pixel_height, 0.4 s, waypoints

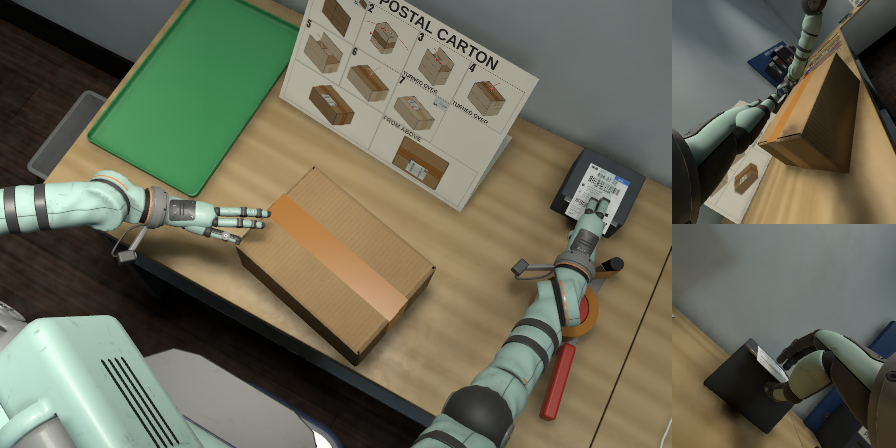R 455 1165 457, 36 70 61, 36 -71 61, 30, tips 13 18 104, 18 61 105, 4 60 105. L -171 1124 408, 41 91 2, -91 41 -4, 24, tips 47 -87 63, 23 -120 81, 4 -129 86. Base. Camera 1245, 1 94 35, 100 -1 0

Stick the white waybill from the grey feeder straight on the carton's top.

R587215080500499500501t500500500i500500500m500500500 L223231121500500500500t500500500i500500500m500500500 B500500500
